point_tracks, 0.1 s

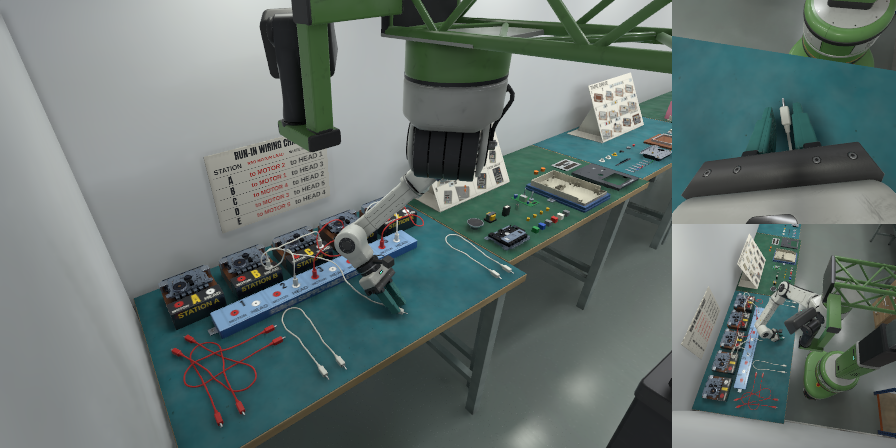R 171 227 1103, 59 81 7, -56 47 -69, 26. Base. Camera 812, -5 -84 -53
0: (371.3, 270.0, 1.094)
1: (400.0, 299.2, 1.119)
2: (392.6, 309.2, 1.087)
base: (0.000, 0.000, 0.000)

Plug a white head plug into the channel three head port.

0: (371.3, 271.2, 1.096)
1: (399.9, 300.3, 1.121)
2: (392.5, 310.4, 1.090)
